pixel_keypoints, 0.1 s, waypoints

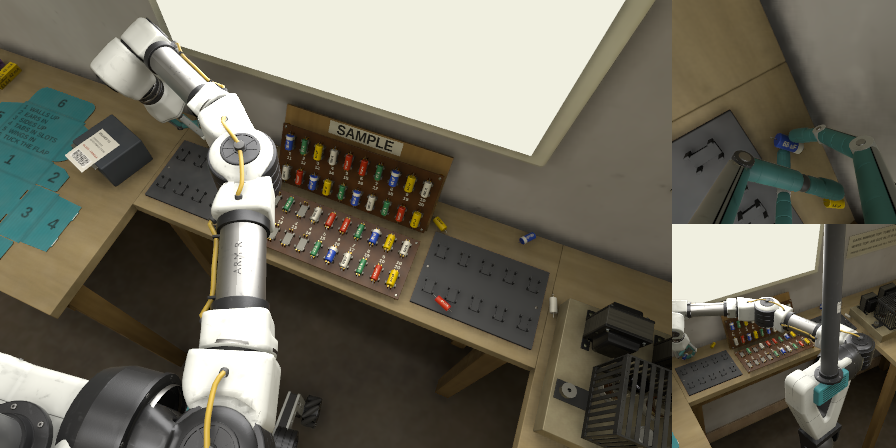R -310 -219 1091, 29 22 93, 94 -27 -23, 41, tips 0 53 154, 11 6 199, -12 7 200. Base. Camera 873, -2 -47 -88

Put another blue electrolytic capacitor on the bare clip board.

R347351436368392440386377447t500500500i492499498m508499498 B500500500
